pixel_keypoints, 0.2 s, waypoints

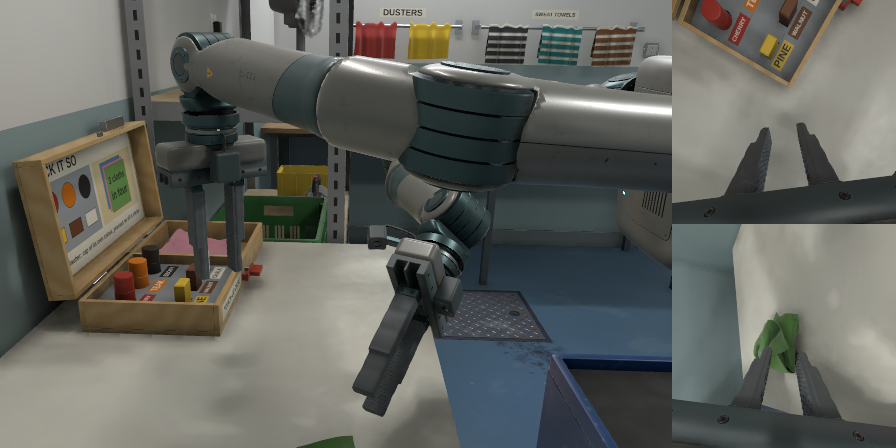R 39 180 607, -45 72 -52, 27 67 69, 33. L -157 54 761, -2 95 31, 81 -17 56, 36. Base. Camera 426, 1 -95 -31

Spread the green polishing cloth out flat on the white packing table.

R572633489521753487533787488 L379428502401552500363565501 B500500500
